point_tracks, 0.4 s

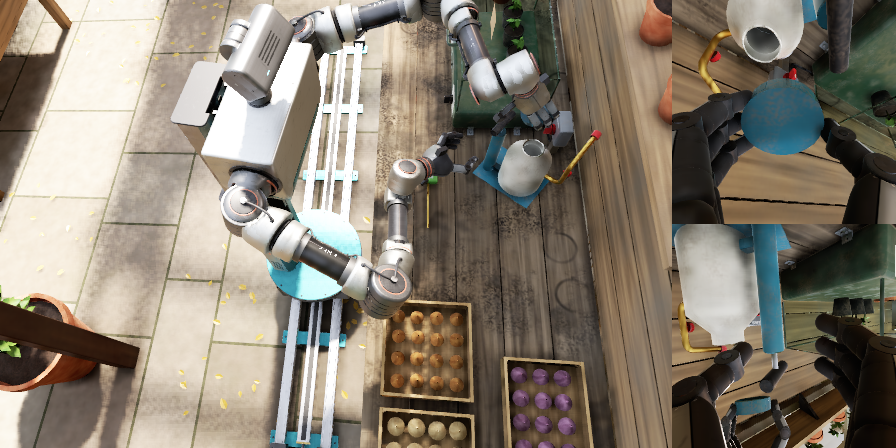R 369 -211 1381, 81 -36 47, -56 -73 39, 58, tips 0 -39 145, 23 36 147, 0 37 147, -23 37 146. L 515 -295 1235, 51 14 85, -44 -80 40, 65, tips 0 41 144, 23 -34 146, 0 -42 147, -23 -34 146. Base. Camera 2253, -11 -40 -91
0: (433.2, 162.7, 1.326)
1: (471.8, 159.2, 1.366)
2: (454.0, 141.0, 1.397)
3: (0.000, -0.039, 0.145)
4: (0.023, 0.036, 0.147)
5: (0.000, 0.037, 0.147)
6: (-0.023, 0.037, 0.146)
10: (526.6, 90.8, 1.133)
11: (524.9, 96.9, 1.252)
12: (544.8, 120.2, 1.218)
13: (0.000, 0.041, 0.144)
14: (0.023, -0.034, 0.146)
15: (0.000, -0.042, 0.147)
16: (-0.023, -0.034, 0.146)
base: (0.000, 0.000, 0.000)

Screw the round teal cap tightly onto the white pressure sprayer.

0: (433.0, 162.6, 1.325)
1: (471.6, 159.1, 1.366)
2: (453.8, 140.9, 1.396)
3: (0.000, -0.039, 0.144)
4: (0.023, 0.037, 0.147)
6: (-0.023, 0.036, 0.147)
10: (526.1, 90.7, 1.133)
11: (526.1, 98.9, 1.249)
12: (542.6, 118.1, 1.221)
13: (0.000, 0.019, 0.140)
14: (0.023, -0.024, 0.145)
15: (0.000, -0.022, 0.144)
16: (-0.023, -0.026, 0.145)
base: (-0.015, 0.099, -0.174)
